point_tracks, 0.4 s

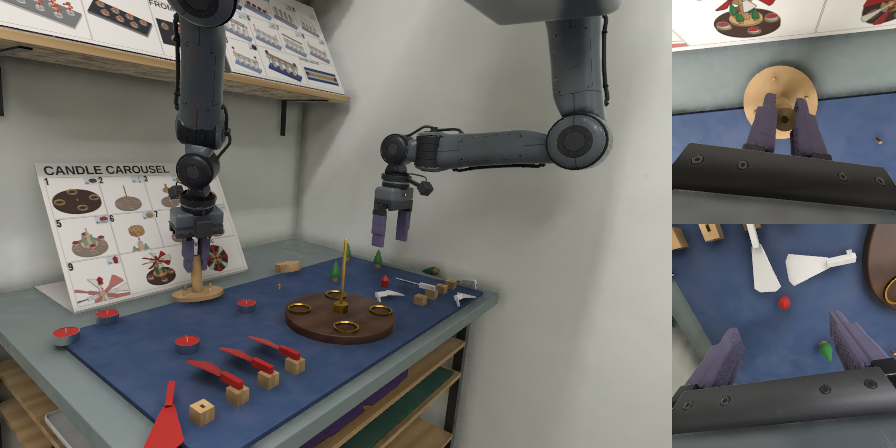R 129 34 1035, -7 98 19, -63 10 -77, 94. L -296 83 916, -15 92 36, 80 -10 59, 20. Base. Camera 1203, 7 -98 -19
0: (394.3, 187.1, 1.012)
1: (401.6, 234.5, 1.079)
2: (375.9, 240.6, 0.991)
10: (196.2, 209.3, 0.873)
11: (203.6, 261.3, 0.928)
12: (184.8, 264.1, 0.904)
base: (0.000, 0.000, 0.000)

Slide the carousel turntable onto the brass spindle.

0: (394.5, 187.1, 1.012)
1: (401.8, 234.4, 1.079)
2: (376.1, 240.6, 0.991)
10: (212.8, 191.1, 0.854)
11: (214.4, 245.3, 0.905)
12: (204.9, 246.5, 0.893)
